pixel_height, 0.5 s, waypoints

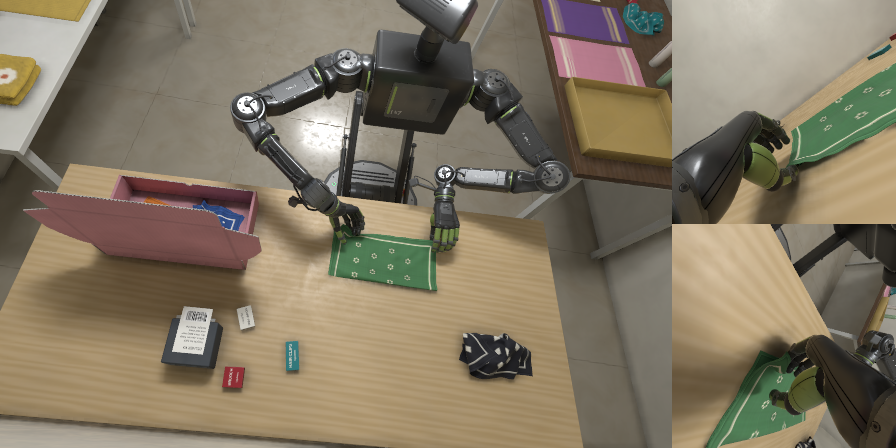R 140 1052 455, 36 70 -62, 49 43 76, 34, tips 15 22 125, 21 71 125, 4 72 126, -13 72 122, -28 74 109. L 416 1053 436, -5 77 -64, 7 64 76, 34, tips 15 -23 124, 21 -72 126, 4 -71 126, -12 -72 122, -28 -74 109. Base. Camera 1082, 9 90 42, 100 -10 0

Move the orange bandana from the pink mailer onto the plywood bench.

R344227054504505499499t500500500i500501500m500500500r500500500l500500500 L435236054502503500501t499501500i500500500m500500500r500500500l500500500 B500500500
